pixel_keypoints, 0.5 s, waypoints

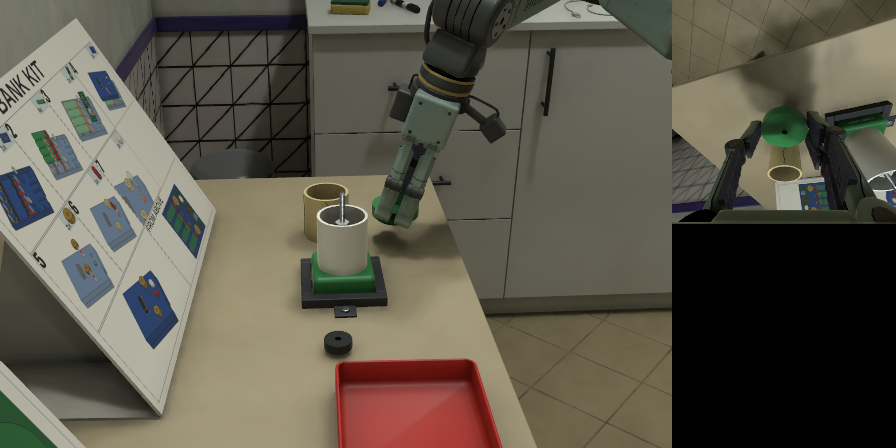R 79 -32 988, -29 82 49, -22 44 -87, 55. Camera 474, -1 -89 -45

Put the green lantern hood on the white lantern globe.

R567241393531377395533411391
